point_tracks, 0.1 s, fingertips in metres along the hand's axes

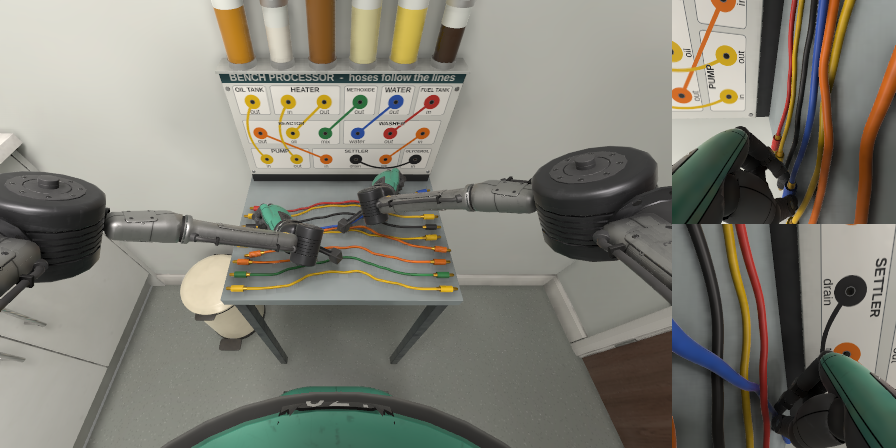R 169 -72 760, 67 22 71, -24 -83 50, 0, tips 12 39 125, 16 54 126, 6 45 63, -10 43 56, -22 42 51. L -181 26 684, -71 37 60, 1 85 -52, 2, tips 13 -35 124, 16 -60 125, 7 -45 64, -10 -43 57, -21 -41 52. Base. Head 0 50. Camera 579, 0 -60 -80
0: (371.9, 181.6, 0.675)
1: (399.0, 199.1, 0.755)
2: (396.4, 193.3, 0.765)
3 thumb: (0.012, 0.039, 0.125)
4 index: (0.016, 0.054, 0.126)
5 middle: (0.006, 0.045, 0.063)
6 ring: (-0.010, 0.043, 0.056)
7 little: (-0.022, 0.042, 0.051)
10: (291.0, 214.3, 0.613)
11: (260.0, 237.5, 0.679)
12: (261.2, 229.7, 0.690)
13 thumb: (0.013, -0.035, 0.124)
14 index: (0.016, -0.060, 0.125)
15 middle: (0.007, -0.045, 0.064)
16 ring: (-0.010, -0.043, 0.057)
17 little: (-0.021, -0.041, 0.052)
base: (0.000, 0.000, 0.000)
head: (0.002, 0.873)

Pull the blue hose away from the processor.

0: (371.9, 181.7, 0.676)
1: (399.0, 199.2, 0.755)
2: (396.4, 193.4, 0.765)
3 thumb: (0.016, 0.042, 0.122)
4 index: (0.017, 0.051, 0.124)
5 middle: (0.006, 0.044, 0.067)
6 ring: (-0.010, 0.042, 0.059)
7 little: (-0.021, 0.041, 0.053)
10: (291.1, 214.2, 0.613)
11: (260.1, 237.1, 0.679)
12: (261.2, 230.0, 0.690)
17 little: (-0.022, -0.041, 0.052)
